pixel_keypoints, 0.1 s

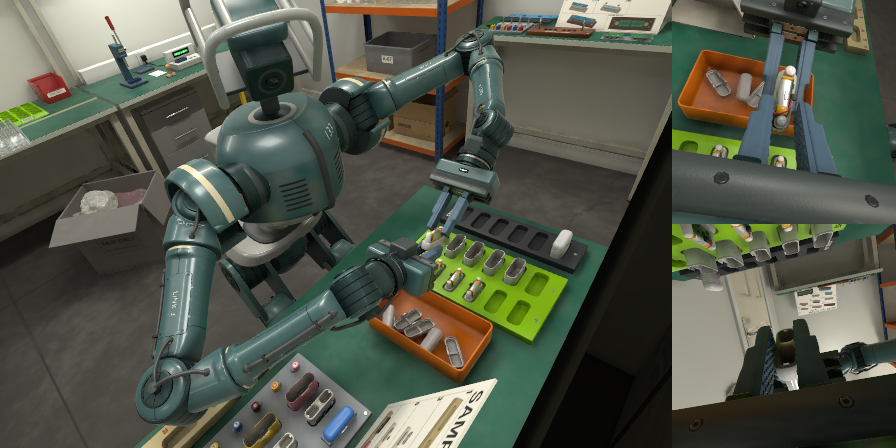R 172 47 701, 68 -25 68, -72 -34 60, 17. L 190 4 700, -49 87 -10, -72 -34 61, 19. Base. Camera 643, -15 -76 -63

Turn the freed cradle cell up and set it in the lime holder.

R554570500597539507588534493 L632419499594498497611507502 B500500500
